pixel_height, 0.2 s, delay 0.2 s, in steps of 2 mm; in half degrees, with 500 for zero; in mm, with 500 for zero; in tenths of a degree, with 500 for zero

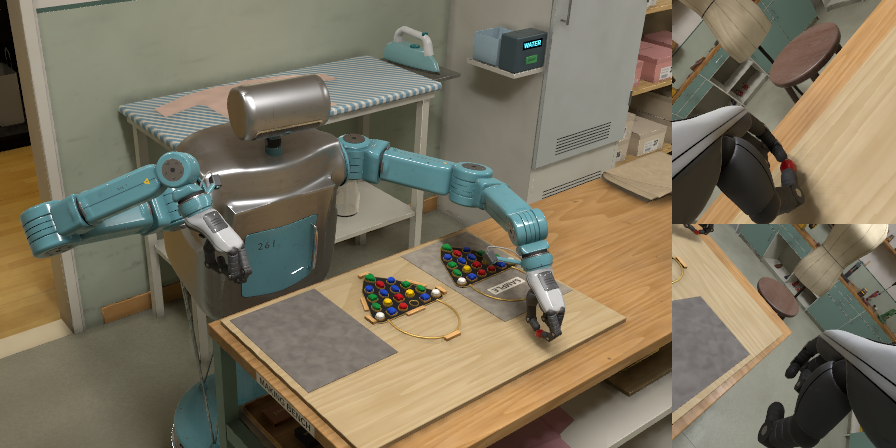R -194 815 1332, 0 100 0, 73 0 -69, 21, tips 17 21 107, 17 72 108, 6 44 74. L 427 984 1401, 0 100 0, -43 0 90, 5, tips 18 -32 107, 18 -59 109, 6 -43 64. Base. Camera 1842, 0 46 89, 100 -1 0

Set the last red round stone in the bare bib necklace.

R227279513500500500501t500500500i500500500m500500500 L493317432500492501495t500495497i501508496m500499499 B500500500
